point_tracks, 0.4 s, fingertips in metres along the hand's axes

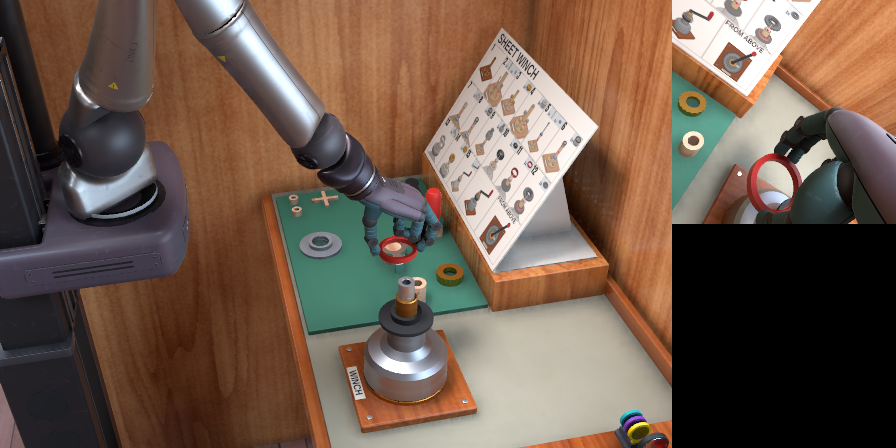R 95 30 1248, 5 81 58, 98 -15 13, 52, tips 15 12 124, 24 78 125, 6 79 125, -10 41 58, -22 41 52. Base. Camera 954, -3 -82 -57
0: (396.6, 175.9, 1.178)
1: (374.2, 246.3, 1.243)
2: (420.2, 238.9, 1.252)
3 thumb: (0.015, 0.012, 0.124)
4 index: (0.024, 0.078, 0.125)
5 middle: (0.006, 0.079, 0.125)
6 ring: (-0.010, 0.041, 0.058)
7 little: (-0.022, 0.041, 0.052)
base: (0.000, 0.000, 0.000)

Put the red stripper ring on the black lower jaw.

0: (405.3, 204.6, 1.106)
1: (385.8, 277.0, 1.172)
2: (424.8, 270.6, 1.179)
3 thumb: (0.016, 0.020, 0.124)
4 index: (0.024, 0.075, 0.125)
5 middle: (0.006, 0.075, 0.125)
7 little: (-0.021, 0.041, 0.052)
